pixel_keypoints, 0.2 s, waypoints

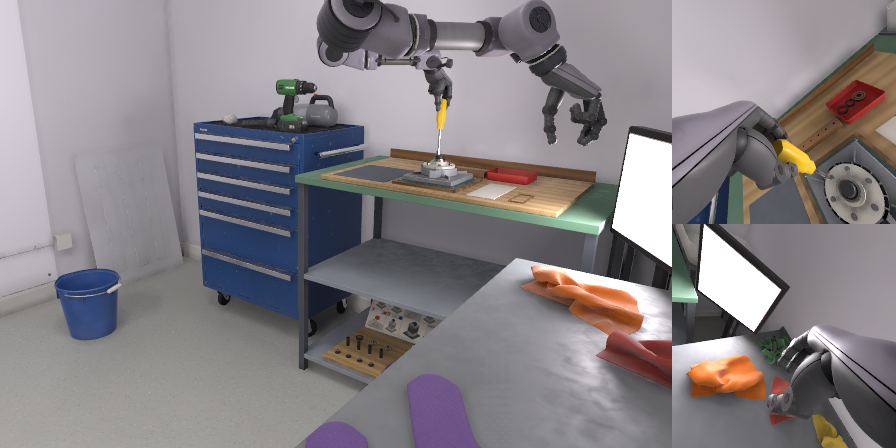R 439 -164 1003, -2 96 28, 100 2 -2, 41, tips 15 19 124, 23 75 126, 5 75 125, -11 40 66, -27 38 59. L 363 -404 1833, -3 95 32, -63 24 -74, 19, tips 15 -28 124, 22 -64 125, 5 -60 125, -12 -43 56, -28 -40 50. Base. Camera 1243, 1 -96 -29

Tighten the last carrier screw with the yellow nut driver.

R740271499712369499748370499t500500500i500500500m500501500r500500500l500500500 L620274487618330487614329484t506464485i498526489m500511495r500500500l500500500 B500500500
